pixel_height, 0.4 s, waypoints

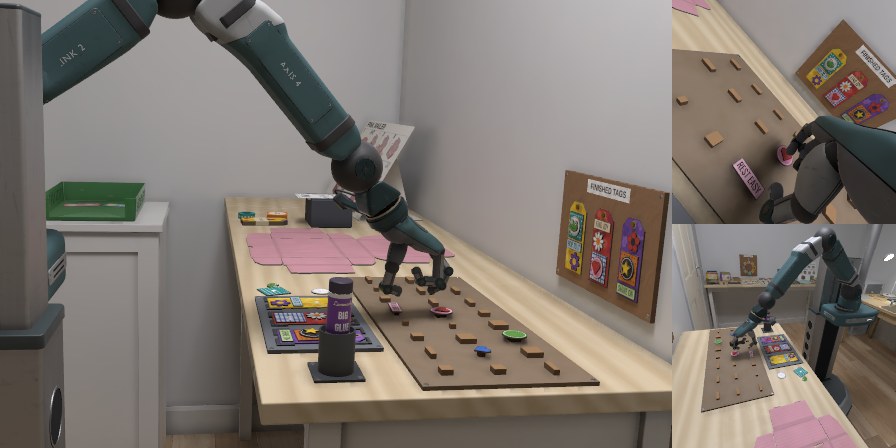R 136 312 1150, 0 100 -1, 95 1 32, 28, tips 16 17 107, 17 76 108, 6 43 74. Base. Camera 343, 1 17 99, 100 -4 0

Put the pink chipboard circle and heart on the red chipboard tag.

R442298030500501499499t500501500i500500500m500500500 B500500500
